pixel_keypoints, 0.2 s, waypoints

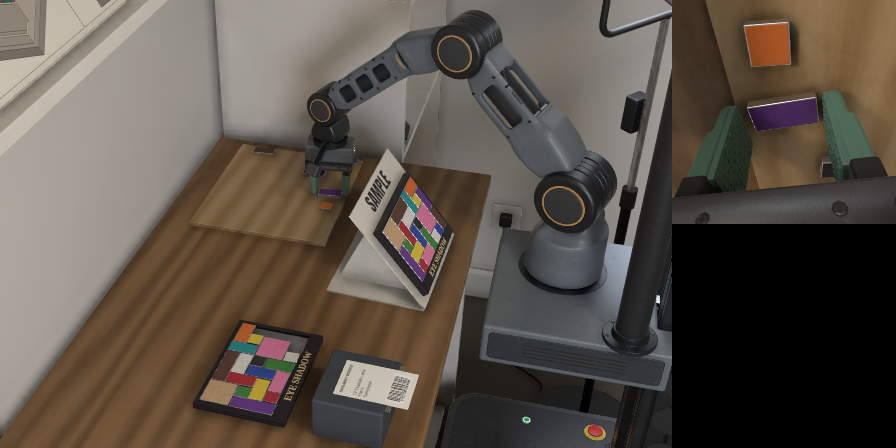R -12 -80 2009, -1 82 57, -99 -9 11, 52. Base. Camera 1111, 1 -82 -57

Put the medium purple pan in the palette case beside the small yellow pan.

R493370502511448502476444502
